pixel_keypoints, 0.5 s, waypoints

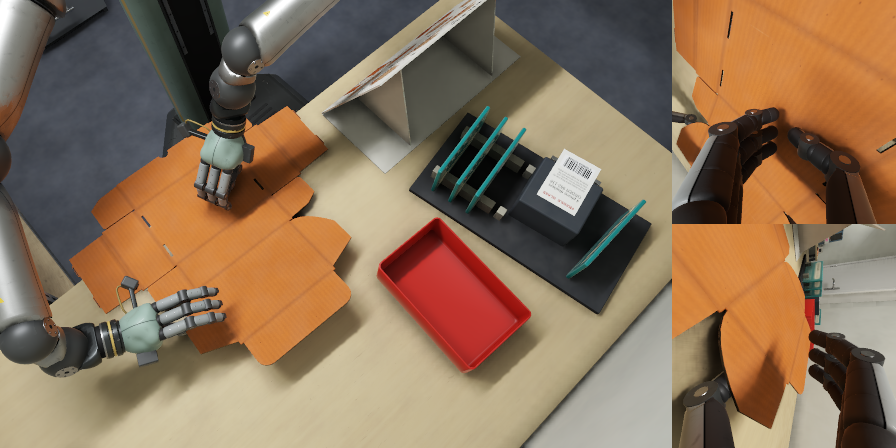R -219 153 960, 89 -20 40, 28 -43 -86, 60, tips 0 -42 145, 23 37 147, 0 37 147, -23 37 147. L -224 -59 1082, -21 75 63, 37 -53 76, 10, tips 0 14 144, 23 -15 147, 0 -15 147, -23 -15 147. Base. Camera 1838, -1 -35 -94

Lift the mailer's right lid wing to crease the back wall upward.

R303660501372641504376619499t500500500i500502500m500502500r500502500 L392381510392450512382465506t500508504i500500500m500500500r500500500 B500500500
